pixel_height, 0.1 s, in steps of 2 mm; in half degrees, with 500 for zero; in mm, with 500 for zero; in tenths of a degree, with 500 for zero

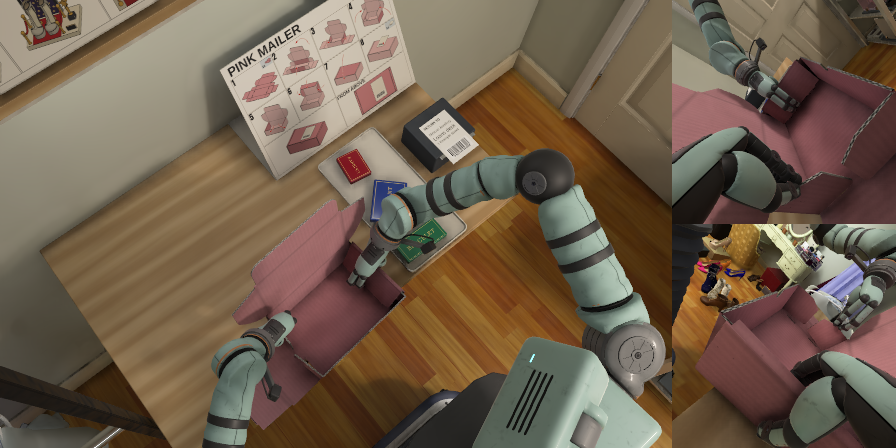R 66 1336 410, 0 100 0, -74 0 -67, 32, tips 13 17 105, 18 61 105, 4 62 105. L -109 1281 282, -8 98 17, -62 8 -78, 0, tips 11 -33 104, 18 -40 105, 3 -41 105. Base. Camera 2222, 0 93 37, 100 0 0

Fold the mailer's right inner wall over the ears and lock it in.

R367275443500500500497t501501500i500500500m500499499 L283332468t502494498i500504498m500503499 B500500500
